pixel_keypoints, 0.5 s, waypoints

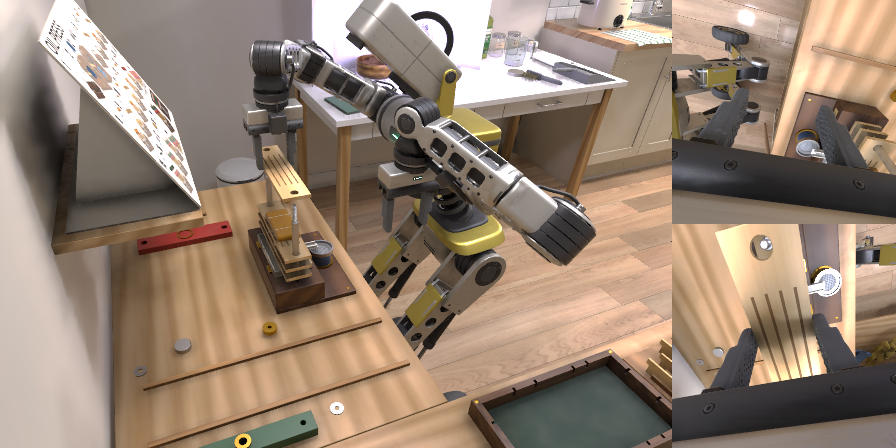R -126 -131 1005, -2 83 56, 93 -19 32, 55. L 134 -6 935, -1 83 56, -93 20 -31, 67. Base. Camera 1539, 2 -83 -56

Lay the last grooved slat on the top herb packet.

R438369541425450540455442536 L574411500 B500500500
